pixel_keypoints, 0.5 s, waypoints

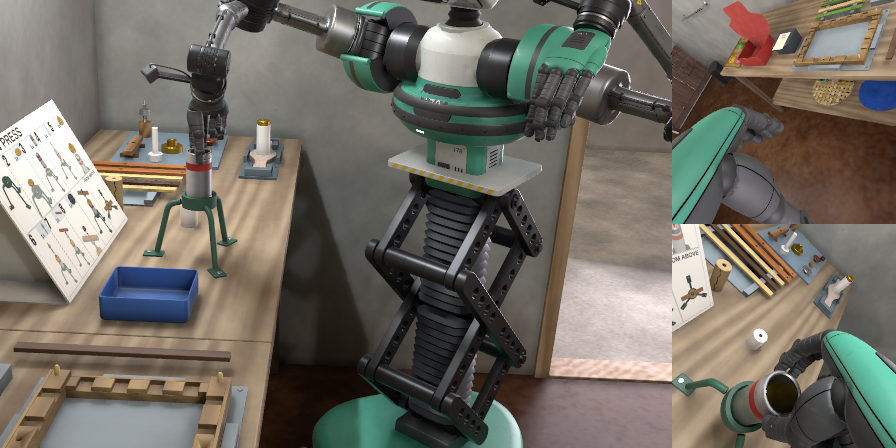R -264 -136 1620, -6 94 34, -17 -35 92, 42, tips 14 18 124, 24 74 126, 7 75 126, -10 43 56, -22 42 51. L 312 -145 1209, -5 94 35, 65 -23 73, 96, tips 15 12 123, 21 -106 124, 4 -106 125, -13 -107 122, -28 -104 102. Base. Camera 1472, 5 -93 -35

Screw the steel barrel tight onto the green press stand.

R364301499364401496364386502t501495500i500508500m500508500r500499502l500498503 L728224500 B500500500
